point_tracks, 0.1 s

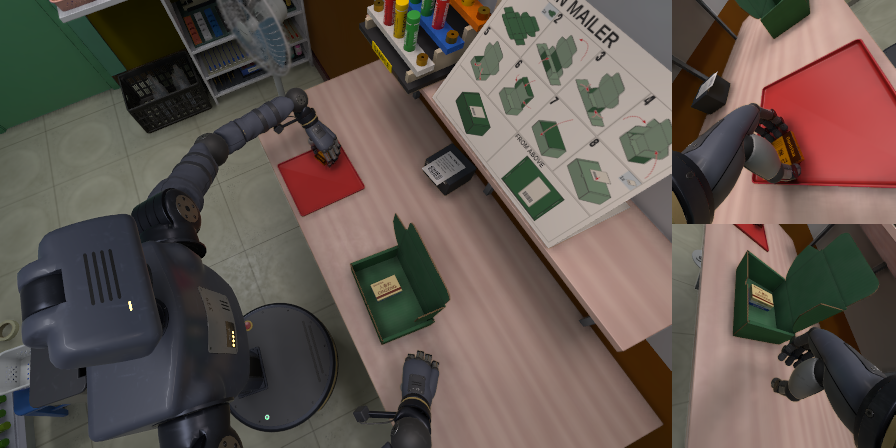R 190 365 873, 25 35 90, 17 -93 32, 29, tips 14 25 125, 21 69 125, 4 69 126, -13 70 122, -27 73 109. L -45 -233 1260, 7 40 91, -71 -62 33, 55, tips 15 -9 125, 21 -82 126, 4 -75 125, -12 -74 122, -27 -75 109. Base. Camera 1926, -7 -40 -91
0: (410.0, 374.9, 0.765)
1: (412.1, 384.2, 0.865)
2: (414.1, 362.6, 0.881)
3: (0.014, 0.025, 0.125)
4: (0.021, 0.069, 0.125)
5: (0.004, 0.069, 0.126)
6: (-0.013, 0.070, 0.122)
7: (-0.027, 0.073, 0.109)
10: (318.1, 135.2, 1.151)
11: (314.7, 150.7, 1.273)
12: (329.6, 162.6, 1.248)
13: (0.015, -0.009, 0.125)
14: (0.021, -0.082, 0.126)
15: (0.004, -0.075, 0.125)
16: (-0.012, -0.074, 0.122)
17: (-0.027, -0.075, 0.109)
base: (0.000, 0.000, 0.000)

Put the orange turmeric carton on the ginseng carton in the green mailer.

0: (410.1, 374.6, 0.765)
1: (412.2, 384.1, 0.865)
2: (414.2, 362.3, 0.881)
3: (0.015, 0.025, 0.125)
4: (0.021, 0.070, 0.125)
7: (-0.027, 0.072, 0.109)
10: (318.1, 135.5, 1.153)
11: (316.4, 152.3, 1.272)
12: (327.8, 161.4, 1.253)
13: (0.015, -0.013, 0.125)
14: (0.021, -0.078, 0.126)
15: (0.004, -0.070, 0.125)
16: (-0.012, -0.069, 0.122)
17: (-0.027, -0.069, 0.109)
